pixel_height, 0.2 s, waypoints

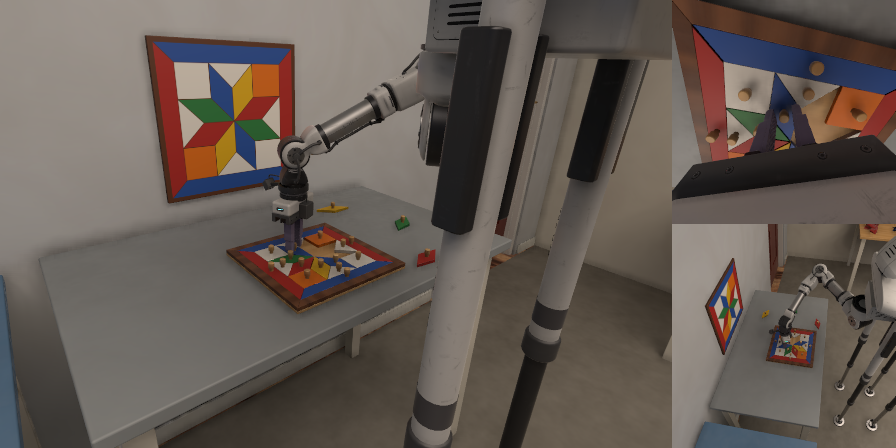R -90 414 871, -1 100 1, 44 0 90, 23. Base. Camera 449, 1 38 92, 100 -3 0

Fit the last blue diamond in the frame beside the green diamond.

R293243036500499500503 B500500500
